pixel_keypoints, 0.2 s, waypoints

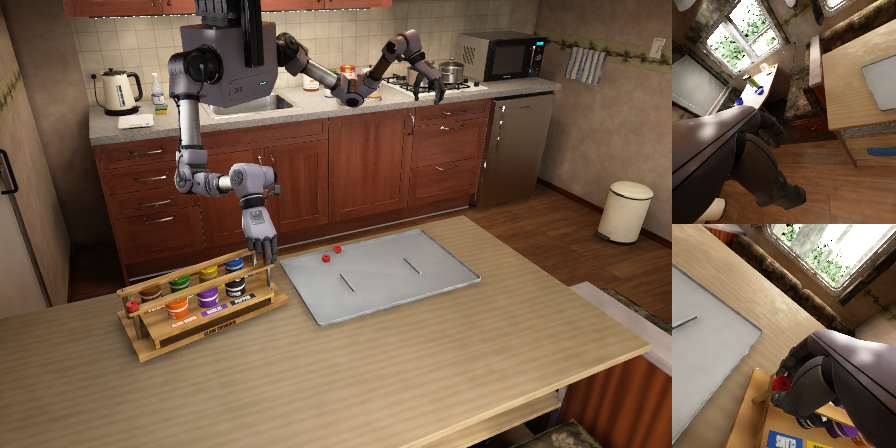R -185 89 1315, -1 88 48, 41 44 -80, 17, tips 15 31 124, 22 64 125, 5 63 125, -12 41 57, -27 39 52. L 342 -471 1829, 0 88 48, -82 -28 50, 66, tips 15 -6 125, 24 -88 125, 5 -87 126, -11 -40 66, -27 -38 59. Base. Camera 1673, 1 -88 -48

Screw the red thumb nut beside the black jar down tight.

R429490499431544495430552502t503525490i499486495m500488495r500501499l500501499 L592263500579310500600315500t500500500i500499500m500500499r500500499l500500500 B500500500
